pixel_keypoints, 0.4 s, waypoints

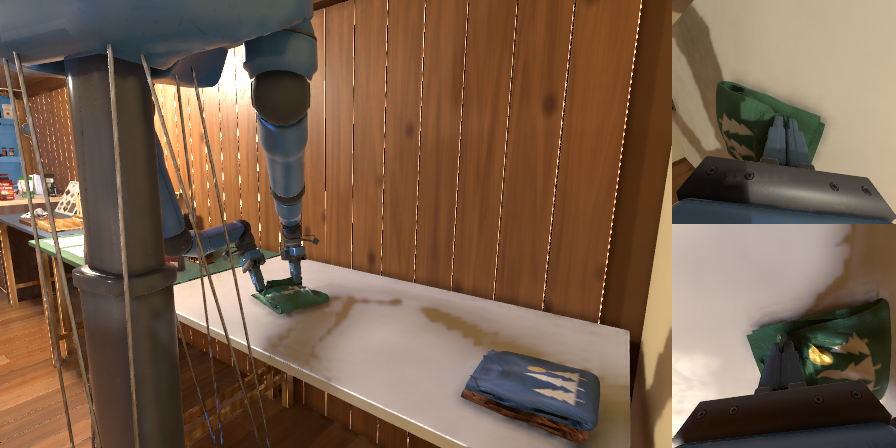R -145 204 1372, 8 99 6, 58 0 -81, 5. L -262 217 1294, 38 88 -28, -48 44 76, 6. Base. Camera 482, 0 -98 -17

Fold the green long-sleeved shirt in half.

R457533499459581497460582503 L413545500423595503426589496 B500500500
